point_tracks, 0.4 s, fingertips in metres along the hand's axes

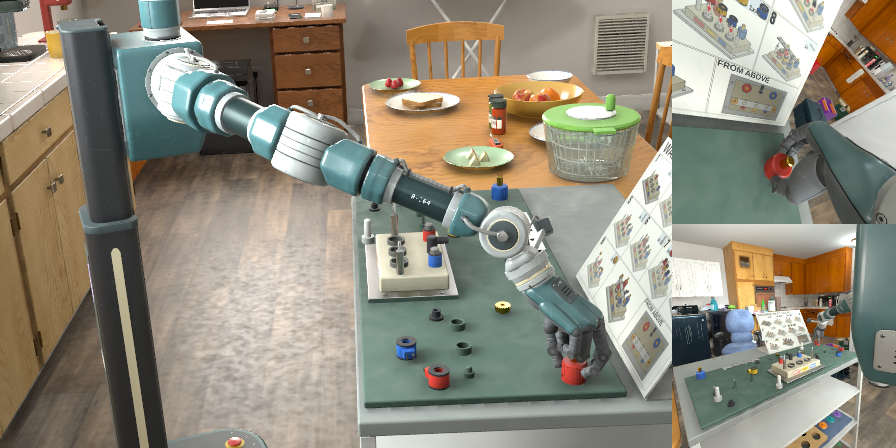R 350 204 1374, 6 93 37, 83 16 -54, 29, tips 15 25 124, 24 69 126, 6 69 125, -10 40 64, -21 39 58. Base. Camera 1548, -5 -93 -36
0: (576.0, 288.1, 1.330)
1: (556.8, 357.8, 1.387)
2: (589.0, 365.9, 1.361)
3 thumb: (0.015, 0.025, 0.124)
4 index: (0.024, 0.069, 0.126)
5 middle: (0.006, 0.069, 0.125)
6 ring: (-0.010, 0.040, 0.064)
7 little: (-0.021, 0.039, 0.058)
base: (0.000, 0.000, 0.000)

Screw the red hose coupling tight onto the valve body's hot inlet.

0: (576.2, 263.2, 1.319)
1: (561.8, 335.8, 1.371)
2: (584.1, 340.9, 1.354)
3 thumb: (0.016, 0.040, 0.121)
4 index: (0.023, 0.060, 0.124)
5 middle: (0.006, 0.061, 0.123)
6 ring: (-0.010, 0.040, 0.060)
7 little: (-0.021, 0.040, 0.055)
